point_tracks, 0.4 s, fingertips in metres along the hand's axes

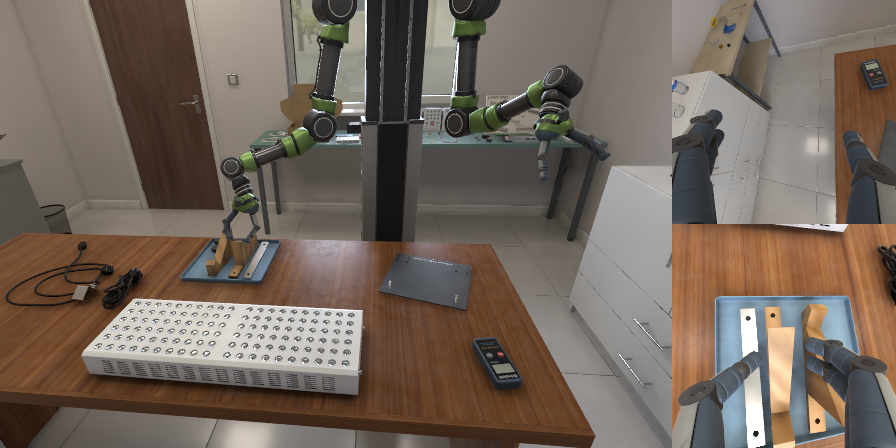R -336 44 1256, -21 98 -1, -98 -21 3, 47, tips 0 -33 145, 12 31 147, -12 31 147. L 623 -155 958, 29 92 -25, -91 35 22, 126, tips 0 75 145, 12 -74 147, -12 -74 147. Base. Camera 704, -3 -89 -45
0: (245.1, 201.9, 1.257)
1: (247.2, 237.9, 1.255)
2: (228.4, 233.8, 1.257)
3 thumb: (0.000, -0.033, 0.145)
4 index: (0.012, 0.031, 0.147)
5 middle: (-0.012, 0.031, 0.147)
10: (551.4, 125.1, 0.989)
11: (542.7, 174.5, 0.974)
12: (601.3, 153.2, 0.942)
13 thumb: (0.000, 0.075, 0.145)
14 index: (0.012, -0.074, 0.147)
15 middle: (-0.012, -0.074, 0.147)
base: (0.000, 0.000, 0.000)

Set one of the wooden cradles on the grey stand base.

0: (245.5, 210.8, 1.261)
1: (247.6, 246.7, 1.259)
2: (228.8, 242.6, 1.261)
10: (551.3, 125.0, 0.989)
11: (542.7, 174.4, 0.975)
12: (601.2, 153.1, 0.942)
